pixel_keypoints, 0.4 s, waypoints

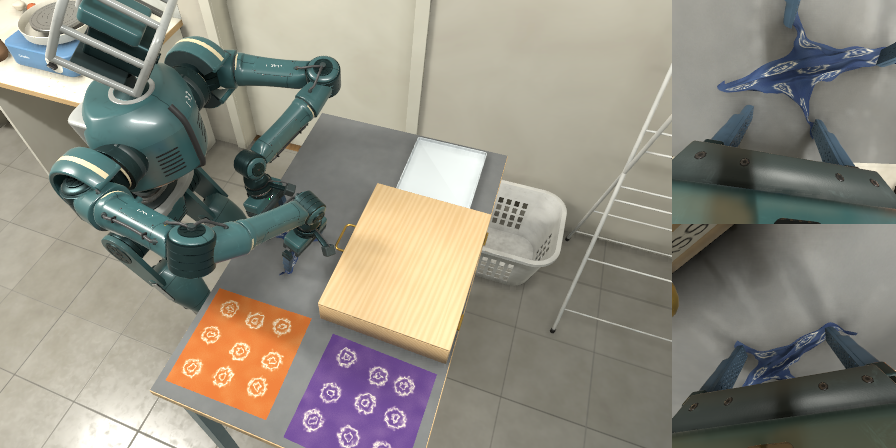R -85 69 1310, -12 50 86, -60 65 -47, 110. L -161 -2 1369, 22 67 71, -51 70 -50, 82. Base. Camera 1091, -5 -61 -79

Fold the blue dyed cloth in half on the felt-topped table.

R470507504484515505450568503 L426449505429516506452474506 B500500500
